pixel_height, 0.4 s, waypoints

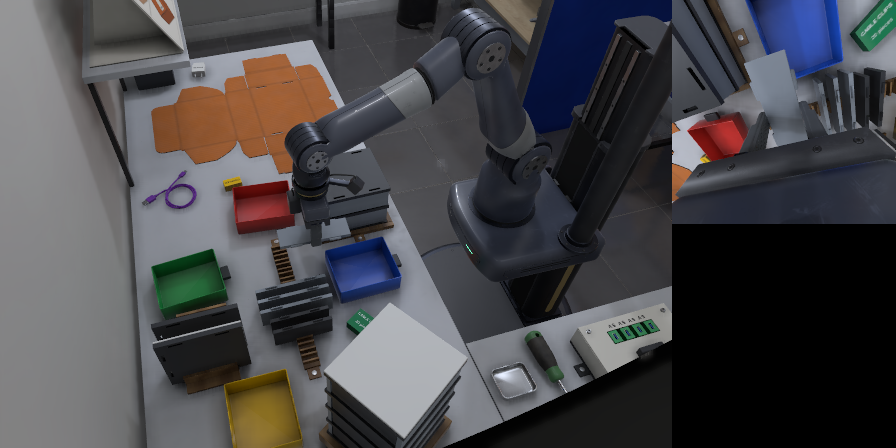R -51 849 719, 0 100 1, 24 1 -97, 45. Base. Camera 969, 0 76 66, 100 1 0

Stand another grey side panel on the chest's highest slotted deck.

R343194157500483499490
